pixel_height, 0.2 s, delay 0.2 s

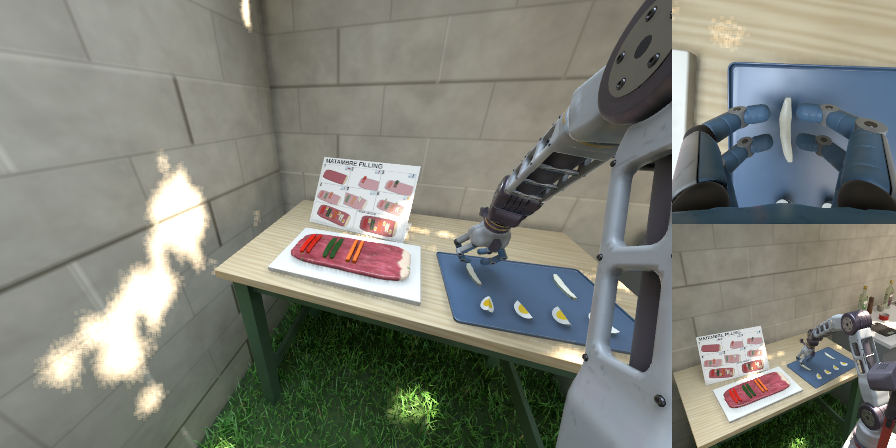R 421 406 564, 6 93 36, 98 0 -18, 25, tips 18 -21 131, 18 20 131, -18 20 131, -18 -20 131. Base. Camera 460, 0 46 89, 100 0 0

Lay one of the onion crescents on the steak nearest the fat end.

R469265021500499500499t500500500i500500500m500500500r500500500 B500500500
